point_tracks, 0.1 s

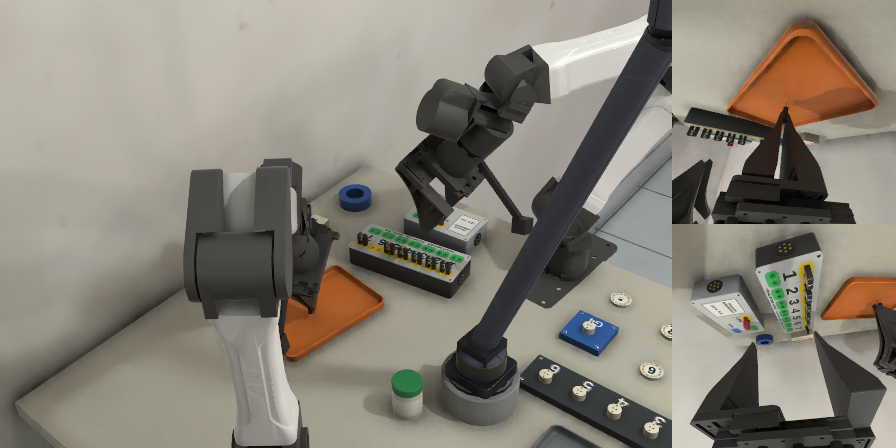R 155 -15 1261, -45 47 76, -56 51 -65, 75. L -37 114 1223, 27 35 90, -92 -17 34, 5. Camera 846, -6 -81 -59
0: (486.3, 171.4, 1.170)
1: (454.2, 197.3, 1.292)
2: (423.5, 229.6, 1.230)
10: (282.1, 277.7, 1.115)
11: (301.4, 300.1, 1.227)
12: (317.2, 303.6, 1.219)

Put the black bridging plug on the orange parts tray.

0: (484.9, 149.5, 1.191)
1: (454.5, 177.7, 1.314)
2: (424.1, 208.5, 1.252)
10: (282.5, 279.9, 1.120)
11: (303.2, 301.5, 1.232)
12: (315.8, 304.3, 1.225)
